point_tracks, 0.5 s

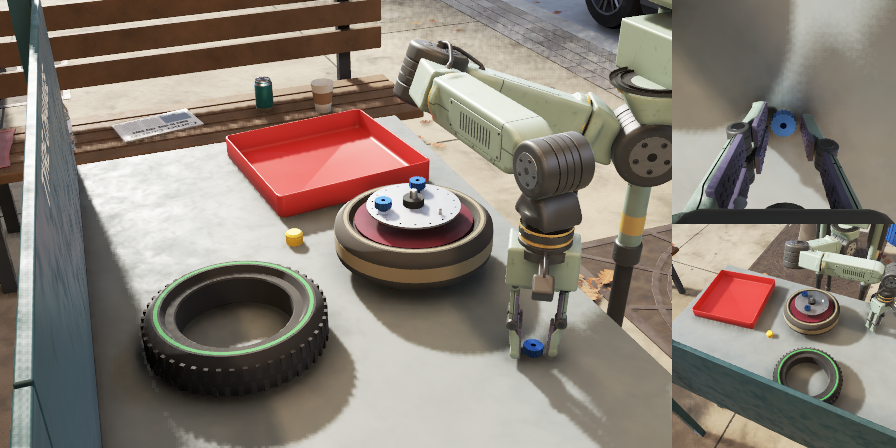R 254 148 1024, 4 87 49, 97 8 -22, 32. Camera 1547, -4 -87 -49
0: (542.0, 258.6, 0.965)
1: (512.7, 335.9, 1.030)
2: (554.7, 340.5, 1.018)

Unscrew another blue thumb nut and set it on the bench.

0: (538.8, 228.6, 0.953)
1: (509.2, 307.6, 1.020)
2: (551.8, 314.4, 1.004)
